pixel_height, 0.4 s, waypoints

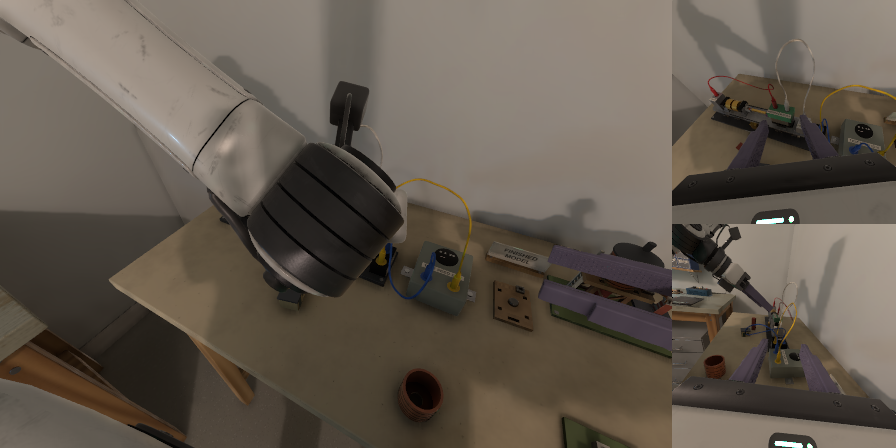R 268 256 199, -76 20 62, 63 0 77, 60. L 2 249 306, 3 62 78, 100 -1 -3, 60. Base. Camera 408, 0 66 75, 100 0 0

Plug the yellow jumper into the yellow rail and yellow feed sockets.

R594266179500500500500 L316184206491485500500 B500500500
